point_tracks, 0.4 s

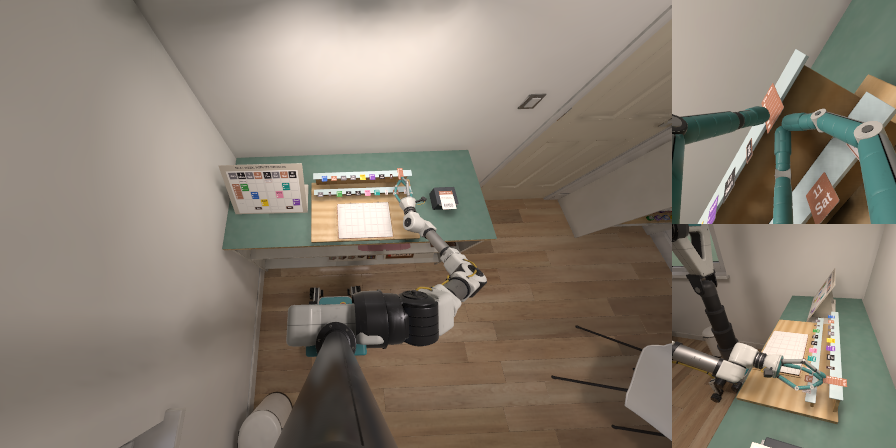R 368 -240 1261, -4 -83 56, 1 56 83, 9, tips 0 -22 199, 5 2 198, -5 2 198. Base. Camera 1194, -1 -38 -93
0: (404.9, 196.5, 1.193)
1: (401.0, 178.5, 1.249)
2: (399.8, 182.2, 1.273)
3: (0.000, -0.022, 0.199)
4: (0.005, 0.002, 0.198)
5: (-0.005, 0.002, 0.198)
base: (0.000, 0.000, 0.000)

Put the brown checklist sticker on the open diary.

0: (404.9, 195.2, 1.193)
1: (400.9, 177.4, 1.250)
2: (399.8, 180.8, 1.272)
4: (0.004, 0.002, 0.198)
5: (-0.004, 0.002, 0.198)
